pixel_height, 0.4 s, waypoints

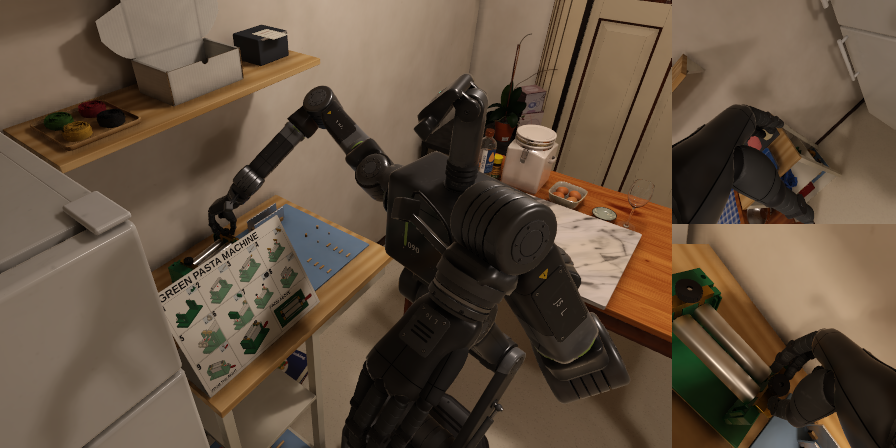R -366 946 1210, 1 100 1, -95 0 30, 27, tips 14 24 125, 28 65 126, 6 67 126, -10 41 62, -22 41 56. L 57 468 296, 0 100 0, 77 0 63, 96, tips 15 12 123, 21 -106 124, 4 -106 125, -13 -107 122, -28 -104 102. Base. Camera 1090, -1 61 79, 100 2 0

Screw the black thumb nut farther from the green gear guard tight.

R224229144500500500475t498516497i499487498m505493498r500500499l500500500 L395402622500500500500 B500500500
